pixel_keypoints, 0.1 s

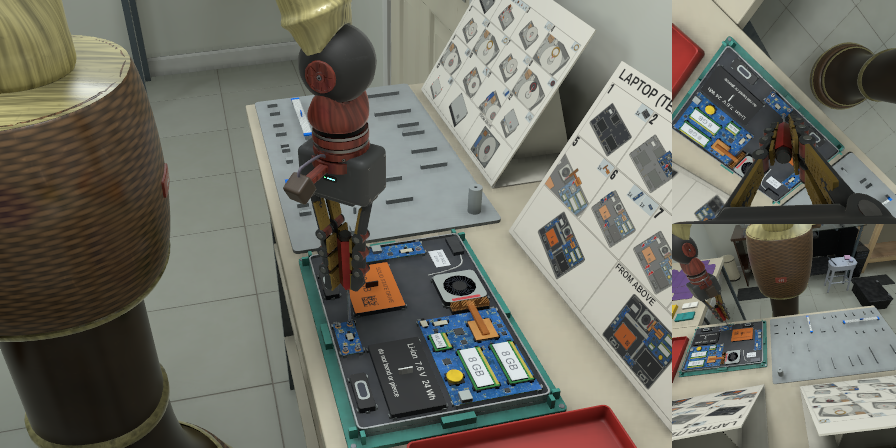R 14 60 943, 5 83 56, -84 -27 47, 16. Camera 1539, -5 -83 -56

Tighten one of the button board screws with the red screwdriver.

R506450501514576502506564499
